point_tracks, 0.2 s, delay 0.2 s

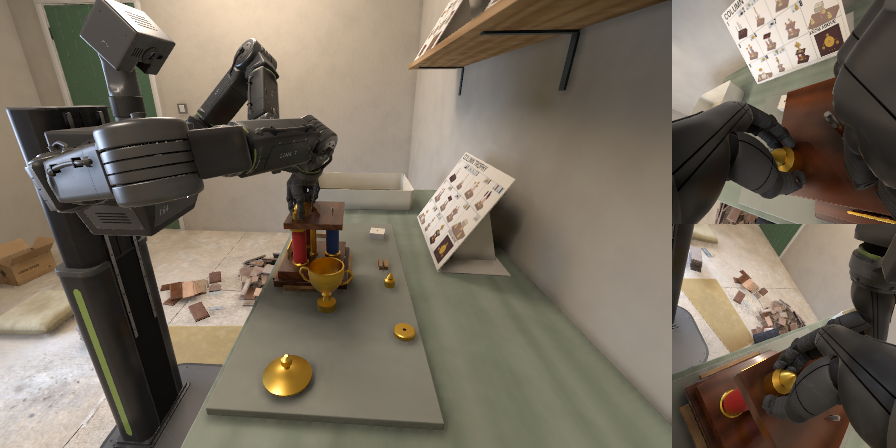R -89 -25 719, 1 93 36, -39 -33 86, 25, tips 13 21 104, 20 59 105, 5 59 106, -8 34 55, -18 33 50. L -82 -66 823, -1 93 36, -84 19 -51, 25, tips 13 -21 105, 20 -58 106, 6 -58 106, -8 -34 55, -17 -33 50. Base. Camera 440, 0 -93 -37
0: (294.0, 160.7, 0.676)
1: (299.7, 215.2, 0.700)
2: (294.3, 209.4, 0.739)
3: (0.013, 0.021, 0.104)
4: (0.020, 0.059, 0.105)
5: (0.005, 0.059, 0.106)
6: (-0.008, 0.034, 0.055)
7: (-0.018, 0.033, 0.050)
10: (303.3, 152.9, 0.780)
11: (296.8, 199.5, 0.812)
12: (311.8, 197.1, 0.835)
13: (0.013, -0.021, 0.105)
14: (0.020, -0.058, 0.106)
15: (0.006, -0.058, 0.106)
16: (-0.008, -0.034, 0.055)
17: (-0.017, -0.033, 0.050)
base: (0.000, 0.000, 0.000)

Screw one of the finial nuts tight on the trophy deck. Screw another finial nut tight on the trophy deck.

0: (293.9, 160.3, 0.676)
1: (297.8, 213.3, 0.710)
2: (295.6, 209.9, 0.732)
3: (0.014, 0.036, 0.100)
4: (0.019, 0.052, 0.104)
5: (0.005, 0.052, 0.103)
6: (-0.008, 0.034, 0.053)
7: (-0.018, 0.033, 0.048)
10: (302.7, 152.2, 0.779)
11: (300.4, 198.2, 0.818)
12: (308.9, 196.9, 0.829)
13: (0.013, -0.032, 0.102)
14: (0.020, -0.051, 0.105)
15: (0.005, -0.051, 0.104)
16: (-0.008, -0.033, 0.054)
17: (-0.017, -0.033, 0.049)
